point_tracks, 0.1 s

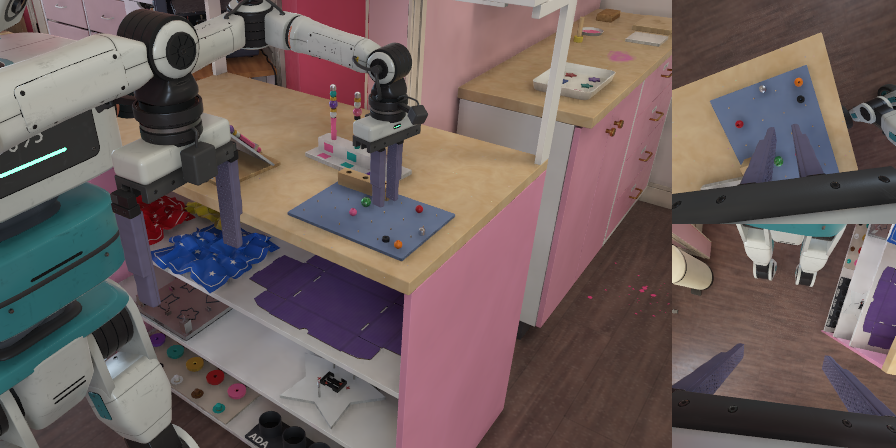R -169 47 749, 1 85 52, 55 -44 71, 128. L 95 -53 1215, 1 85 52, -76 35 -55, 26. Base. Camera 665, -1 -85 -52
0: (177.7, 171.6, 0.686)
1: (144.5, 295.0, 0.696)
2: (233.6, 233.8, 0.801)
10: (386.1, 137.6, 1.152)
11: (375.7, 199.2, 1.202)
12: (392.8, 191.3, 1.227)
base: (0.000, 0.000, 0.000)

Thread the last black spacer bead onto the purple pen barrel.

0: (177.8, 171.7, 0.686)
1: (144.6, 295.0, 0.696)
2: (233.7, 233.8, 0.801)
10: (387.1, 152.1, 1.129)
11: (377.7, 214.9, 1.177)
12: (392.5, 205.3, 1.206)
